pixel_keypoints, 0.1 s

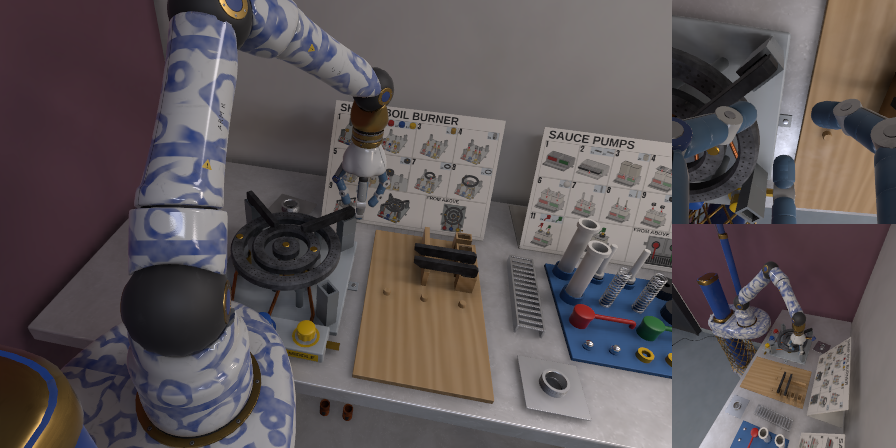R 50 -42 916, -6 77 63, 84 38 -39, 46, tips 0 -31 147, 26 16 147, -27 16 147. Base. Camera 701, 6 -78 -62

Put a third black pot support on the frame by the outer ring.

R558402493541465499560486487t500500500i500499500m499500500 B500500500
